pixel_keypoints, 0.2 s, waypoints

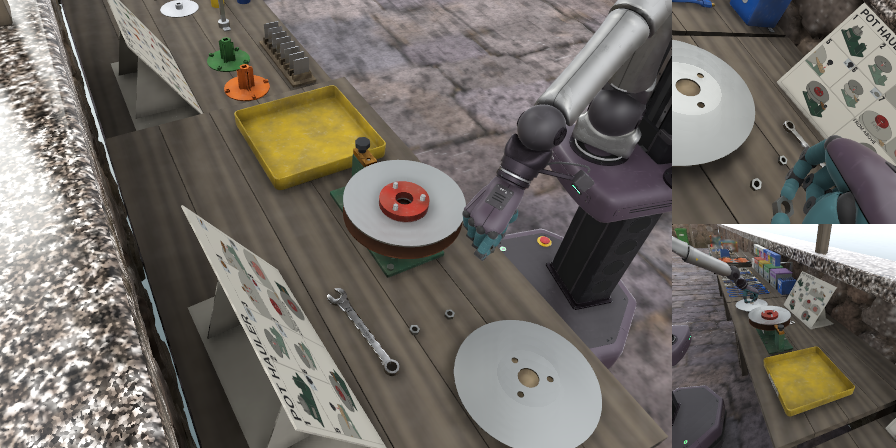R 276 49 998, -1 68 73, -67 54 -51, 5, tips 18 32 106, 19 60 108, 6 45 62, -10 43 55, -22 42 51. Base. Camera 1674, 1 -68 -73

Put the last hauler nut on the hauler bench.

R658514551646573545640580549t500505497i500492496m500499501r500500500l500500500 B500500500
